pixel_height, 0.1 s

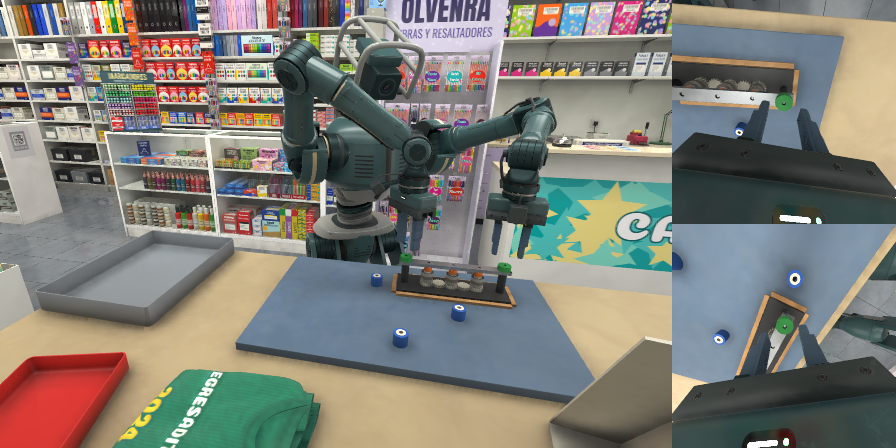R 170 318 742, -1 100 0, -44 0 90, 40. L 380 319 698, 0 100 1, 93 0 -37, 40. Base. Camera 454, 0 35 94, 100 -1 0

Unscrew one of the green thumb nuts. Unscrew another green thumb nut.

R407244126500509500500 L506253125500490500500 B500500500
